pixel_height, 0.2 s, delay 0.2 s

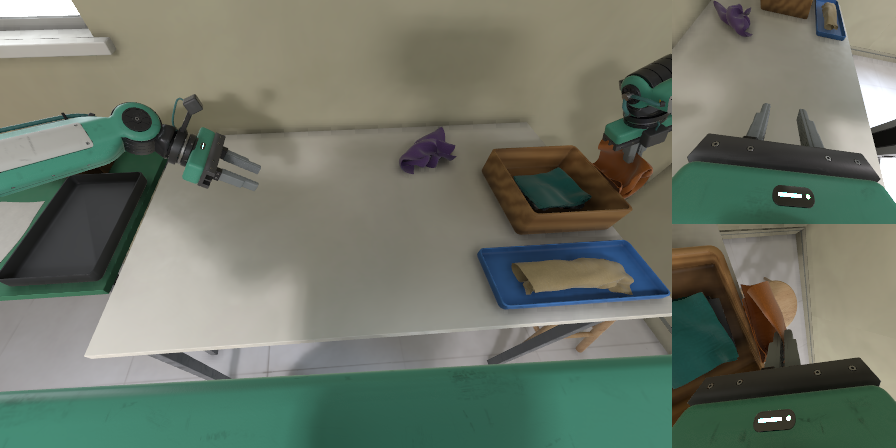R 702 435 528, 52 85 3, 85 -52 5, 3. L -175 411 435, 81 58 5, 6 1 -100, 40. Head -3 53. Camera 573, 0 80 60, 100 0 0

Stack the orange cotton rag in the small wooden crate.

R603163116500500502499 L252175162500500500500
